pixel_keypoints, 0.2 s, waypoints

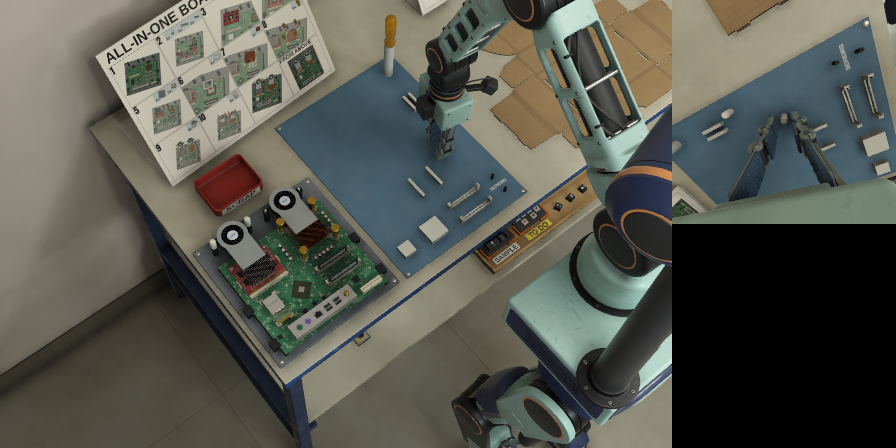R 199 -156 1759, 2 47 88, 43 79 -43, 24. Base. Camera 1521, -2 -47 -88

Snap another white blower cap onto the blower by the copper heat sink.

R607325500595366500606393500 B500500500
